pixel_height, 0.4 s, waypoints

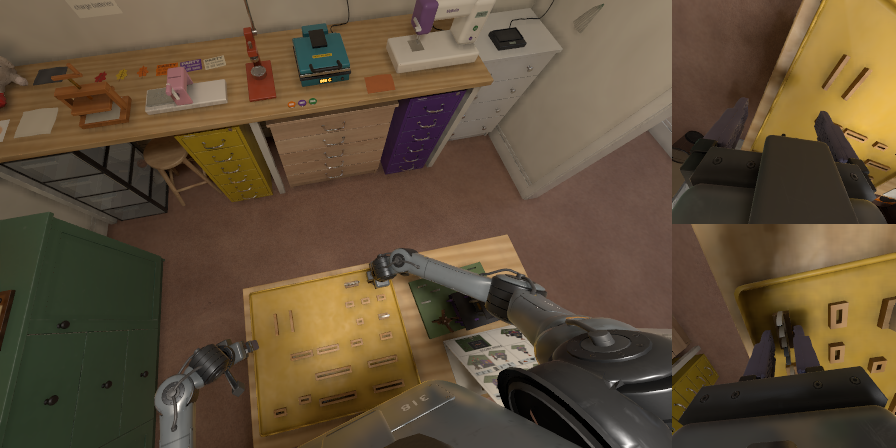R 157 1009 158, 0 100 0, 20 0 -98, 28. L -308 892 -98, 0 100 0, 89 0 45, 93. Base. Head -23 69. Camera 1050, 0 93 36, 100 0 0

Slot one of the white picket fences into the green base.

R374278039500500500472 L239352158 B500500500
